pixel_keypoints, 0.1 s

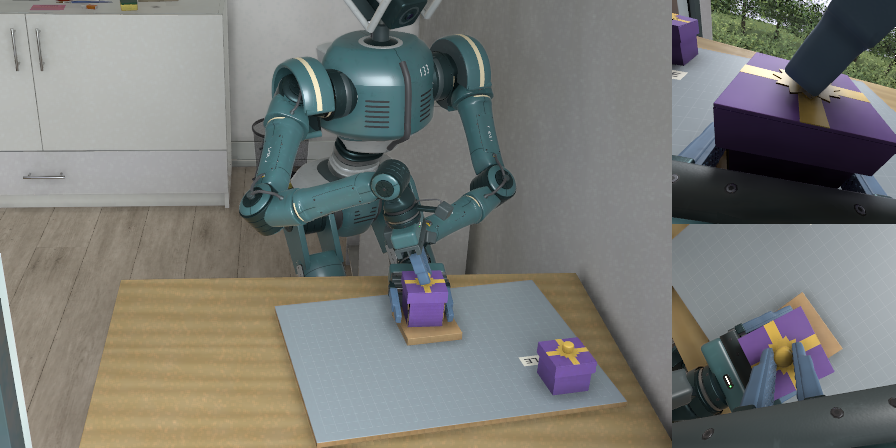R 170 96 1811, 34 85 41, -17 48 -86, 19. L 171 176 1834, 8 68 -73, -100 1 -10, 91. Base. Camera 1054, 2 -88 -47

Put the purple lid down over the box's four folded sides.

R568496501588568499586582502 L576559509554624509614623510
